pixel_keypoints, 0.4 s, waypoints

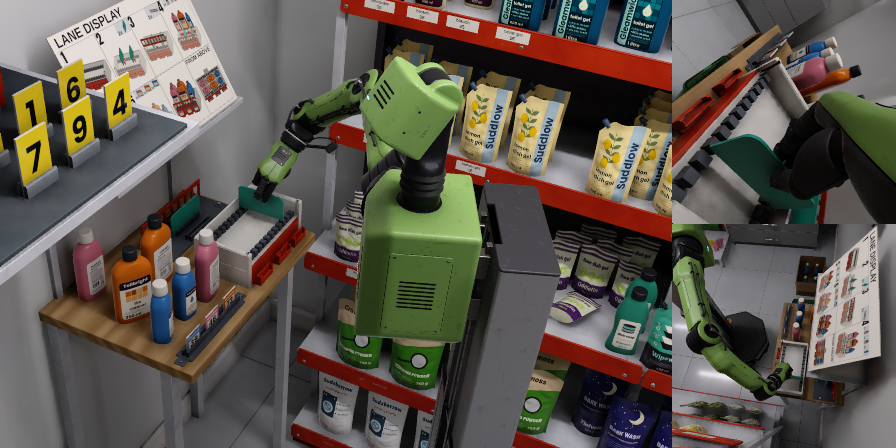R -174 -71 2036, -43 61 66, -42 52 -75, 0, tips 15 39 124, 24 53 126, 6 54 125, -10 43 56. Base. Camera 2125, 7 -81 -58

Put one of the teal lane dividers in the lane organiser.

R447407500429452502425460499t501512496i498493497m499494497r500500500 B500500500
